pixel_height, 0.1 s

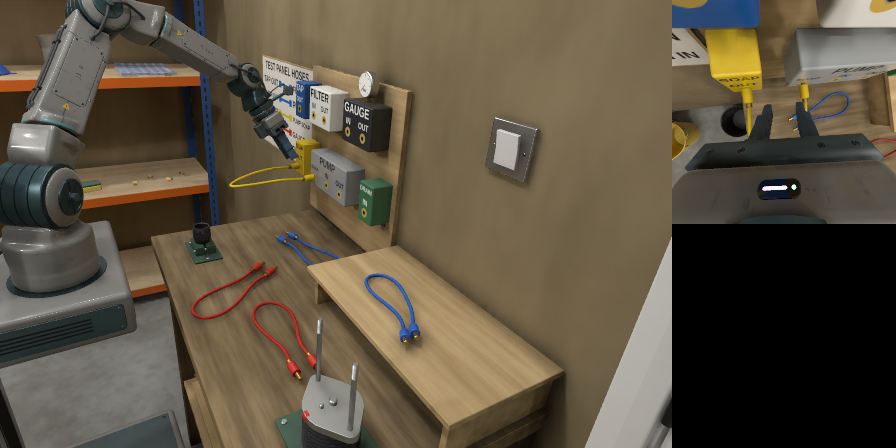R -110 363 1193, 52 85 2, 41 -22 -89, 33. Camera 582, 2 43 90, 100 -5 0

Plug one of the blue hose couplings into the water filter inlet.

R296156228502508502500
